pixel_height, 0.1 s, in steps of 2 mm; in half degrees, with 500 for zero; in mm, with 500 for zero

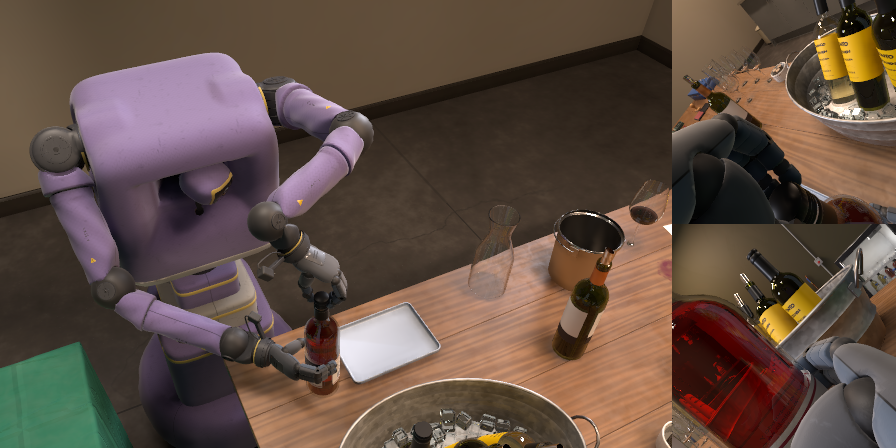R -21 1081 770, 94 1 33, 33 -1 -94, 63, tips 17 2 105, 26 81 106, 7 81 106. L -23 899 767, -1 100 1, -99 -1 10, 23, tips 15 -19 105, 26 -57 106, 7 -57 106. Camera 1948, 0 68 74, 100 0 0

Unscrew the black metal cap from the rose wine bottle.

R323352433500500500485t502540493i500471495m500483499 L321297525500461499485t506466486i500523488m500513495
